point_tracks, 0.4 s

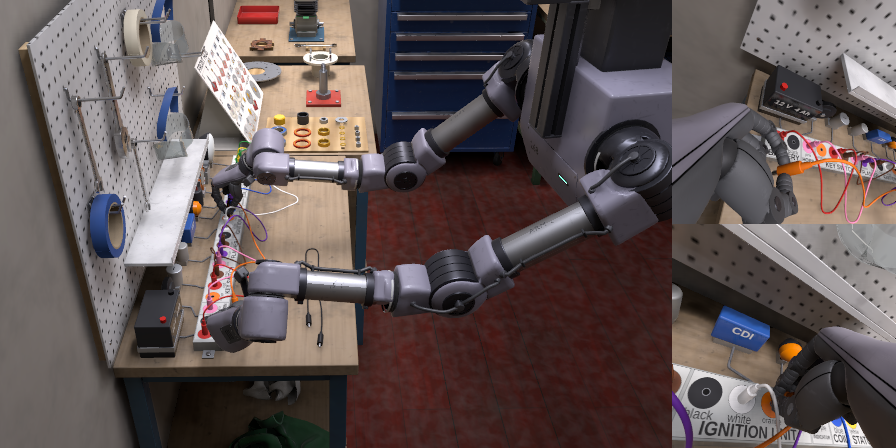R -270 -36 1740, -5 81 58, -93 -25 26, 0, tips 15 41 123, 21 49 123, 5 60 126, -12 43 57, -28 40 52. L -188 162 1331, 13 -16 98, 86 -48 -19, 1, tips 15 -34 108, 22 -56 109, 5 -45 63, -12 -43 56, -28 -40 51. Base. Camera 1000, 0 -83 -56
0: (225.0, 167.5, 1.670)
1: (230.7, 209.6, 1.737)
2: (223.6, 207.6, 1.742)
3: (0.015, 0.041, 0.123)
4: (0.021, 0.049, 0.123)
5: (0.005, 0.060, 0.126)
6: (-0.012, 0.043, 0.057)
7: (-0.028, 0.040, 0.052)
10: (218.7, 326.7, 1.213)
11: (241.4, 305.3, 1.329)
12: (232.4, 310.3, 1.333)
13: (0.015, -0.034, 0.108)
14: (0.022, -0.056, 0.109)
15: (0.005, -0.045, 0.063)
16: (-0.012, -0.043, 0.056)
17: (-0.028, -0.040, 0.051)
base: (0.000, 0.000, 0.000)

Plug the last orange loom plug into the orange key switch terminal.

0: (224.6, 164.9, 1.669)
1: (234.5, 208.6, 1.731)
2: (218.8, 204.4, 1.743)
3: (0.015, 0.026, 0.125)
4: (0.022, 0.065, 0.125)
5: (0.005, 0.065, 0.125)
6: (-0.012, 0.040, 0.065)
7: (-0.027, 0.037, 0.060)
10: (219.0, 326.9, 1.213)
11: (241.5, 305.5, 1.329)
12: (232.8, 310.3, 1.332)
13: (0.017, -0.041, 0.105)
14: (0.022, -0.050, 0.106)
15: (0.005, -0.044, 0.064)
17: (-0.027, -0.040, 0.051)
